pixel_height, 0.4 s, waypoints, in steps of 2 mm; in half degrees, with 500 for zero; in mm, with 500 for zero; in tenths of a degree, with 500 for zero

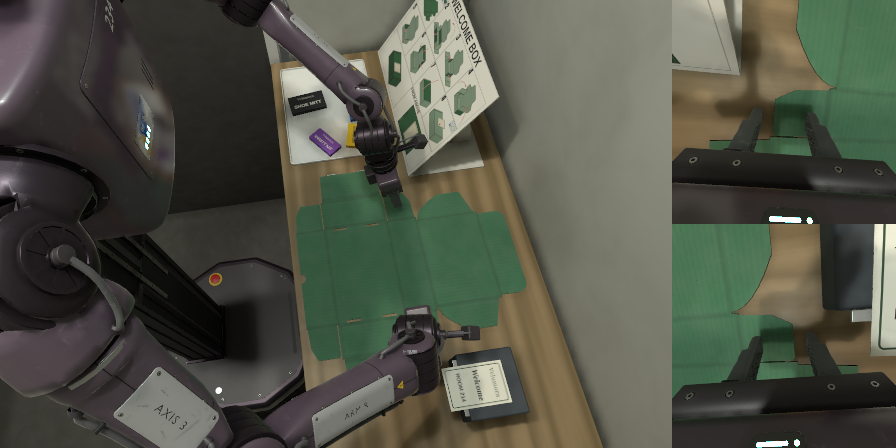R 158 949 181, 24 96 16, 14 13 -98, 50. L 109 948 525, 27 96 -8, 14 -12 -98, 50. Base. Camera 1775, -3 91 42, 100 3 0

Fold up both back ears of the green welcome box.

R425338406499500501501 L393195406500500500500 B500500500
